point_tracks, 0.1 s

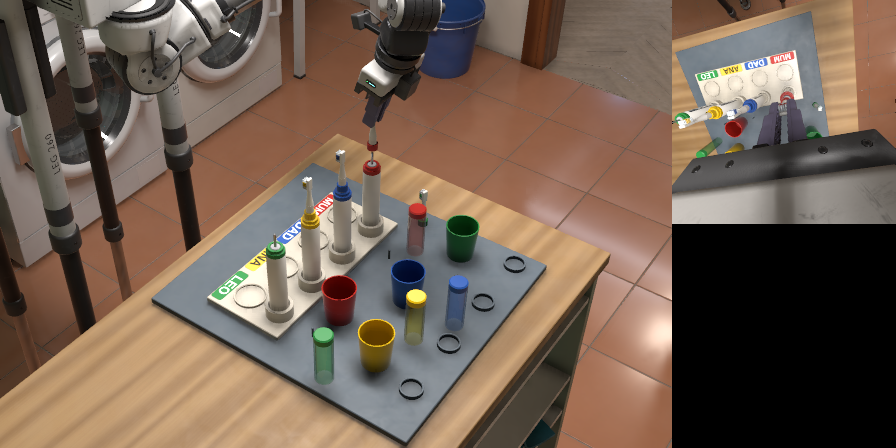R 60 -173 1538, -23 61 76, 59 -54 61, 10. Base. Camera 1151, -1 -75 -66
0: (393.4, 59.5, 1.446)
1: (367.3, 119.2, 1.529)
2: (377.8, 110.4, 1.547)
base: (0.000, 0.000, 0.000)

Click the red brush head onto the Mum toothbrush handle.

0: (393.1, 68.7, 1.457)
1: (368.9, 126.0, 1.542)
2: (375.9, 120.1, 1.554)
